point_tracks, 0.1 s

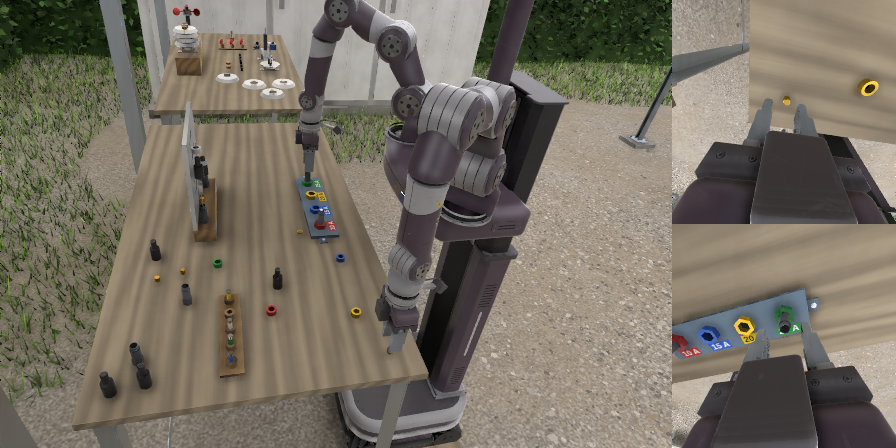R -91 -198 1485, -8 81 59, -13 -59 79, 47. L 121 247 969, -8 80 59, -21 -59 78, 34. Base. Camera 815, 8 -80 -59
0: (309.0, 129.1, 1.414)
1: (308.2, 168.0, 1.458)
2: (306.5, 158.0, 1.511)
10: (400.1, 298.4, 0.899)
11: (387.3, 328.2, 0.990)
12: (395.1, 347.9, 0.948)
base: (0.000, 0.000, 0.000)

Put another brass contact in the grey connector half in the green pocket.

0: (308.5, 130.1, 1.407)
1: (308.5, 169.1, 1.452)
2: (305.5, 159.1, 1.504)
10: (399.6, 300.3, 0.906)
11: (386.9, 329.7, 0.998)
12: (394.6, 349.3, 0.956)
